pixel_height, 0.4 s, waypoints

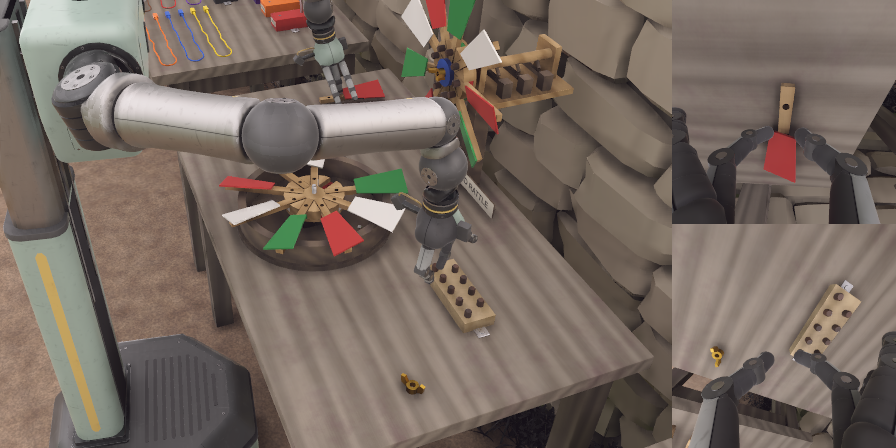R 183 905 979, 4 100 6, 58 -7 81, 22, tips 0 -20 145, 23 102 129, 0 19 146, -23 100 132. L 7 1006 1828, 20 98 3, -29 3 96, 24, tips 0 22 145, 23 -102 129, 0 -20 146, -23 -102 129. Base. Camera 1049, 0 63 77, 100 -1 0

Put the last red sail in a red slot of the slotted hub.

R434268144500500500501t500500500i500499500m500500500r500504497 L338093017500500500490t500495500i500500500m500504500r500500500 B500500500
